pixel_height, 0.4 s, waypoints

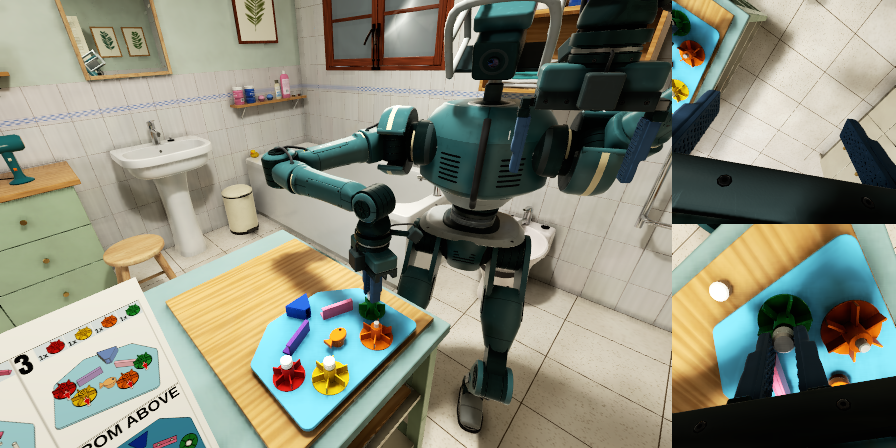R 55 448 514, -1 100 0, 37 1 -93, 19. L 295 144 394, 0 100 0, 90 0 -43, 110. Base. Camera 527, -2 48 88, 100 5 0

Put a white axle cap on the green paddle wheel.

R371294073500500500481 L567166383 B500500500
